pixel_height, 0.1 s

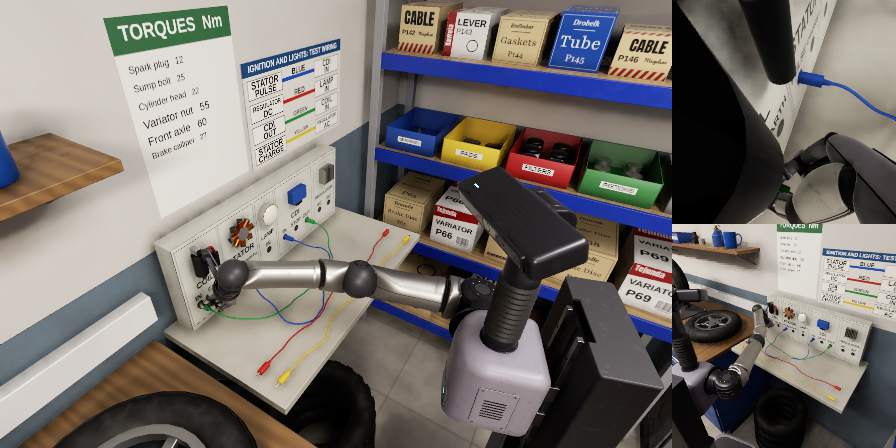R -330 736 714, -81 58 -5, 42 64 64, 0, tips 11 31 104, 14 51 105, 6 37 52, -8 36 47. Base. Camera 810, 0 56 83, 100 -1 0

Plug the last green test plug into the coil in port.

R206305072500500499499t504526488i505474487m500500501r500500500 B500500500
